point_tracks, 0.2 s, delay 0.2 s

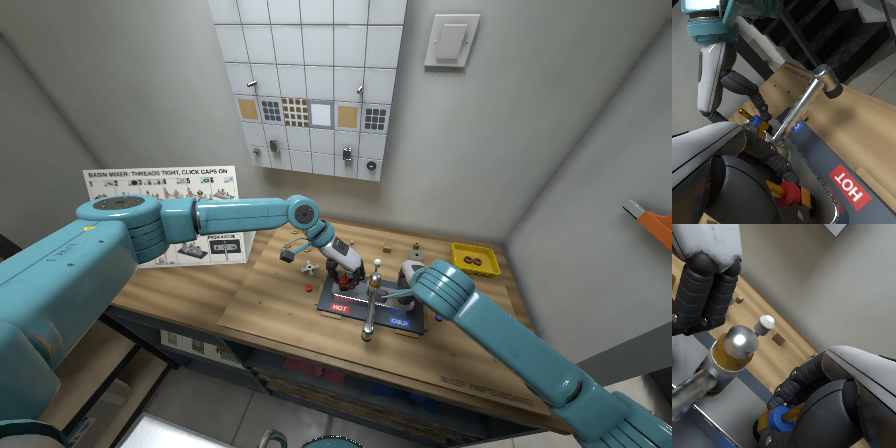R 168 171 549, 0 74 67, 22 -66 72, 17, tips 15 30 124, 24 62 125, 6 62 125. L 21 146 576, 0 74 67, -96 -18 20, 17, tips 16 -30 124, 24 -63 125, 6 -62 125. Base. Camera 577, 0 -74 -67
0: (415.7, 262.7, 0.468)
1: (403.6, 299.8, 0.535)
2: (403.5, 286.5, 0.562)
3: (0.015, 0.030, 0.124)
4: (0.024, 0.062, 0.125)
5: (0.006, 0.062, 0.125)
10: (344.5, 249.1, 0.495)
11: (336.1, 278.2, 0.580)
12: (350.1, 281.6, 0.573)
13: (0.016, -0.030, 0.124)
14: (0.024, -0.063, 0.125)
15: (0.006, -0.062, 0.125)
base: (0.000, 0.000, 0.000)

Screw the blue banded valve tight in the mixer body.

0: (415.5, 262.9, 0.467)
1: (400.8, 298.5, 0.538)
2: (406.6, 287.9, 0.559)
3: (0.015, 0.029, 0.123)
4: (0.025, 0.062, 0.125)
5: (0.006, 0.063, 0.125)
10: (344.2, 249.1, 0.495)
11: (337.7, 276.2, 0.585)
12: (348.6, 283.7, 0.568)
13: (0.016, -0.029, 0.124)
14: (0.024, -0.064, 0.125)
15: (0.006, -0.063, 0.125)
